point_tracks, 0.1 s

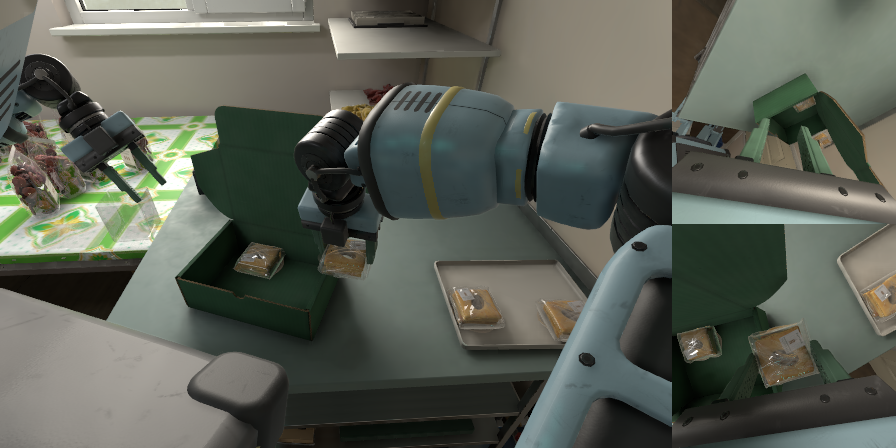R 18 44 550, 10 62 78, 95 18 -26, 69. L -341 -66 607, 55 76 35, 74 -64 22, 40. Base. Camera 503, -1 -80 -61
0: (339.3, 200.5, 0.457)
1: (320.4, 244.4, 0.562)
2: (372.5, 255.1, 0.539)
10: (93.6, 129.6, 0.566)
11: (160.9, 176.4, 0.614)
12: (132.2, 196.7, 0.601)
base: (0.000, 0.000, 0.000)

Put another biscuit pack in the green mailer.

0: (308.2, 192.7, 0.476)
1: (295.3, 236.3, 0.581)
2: (344.1, 246.1, 0.559)
10: (93.5, 129.8, 0.566)
11: (160.8, 176.5, 0.614)
12: (132.2, 196.9, 0.601)
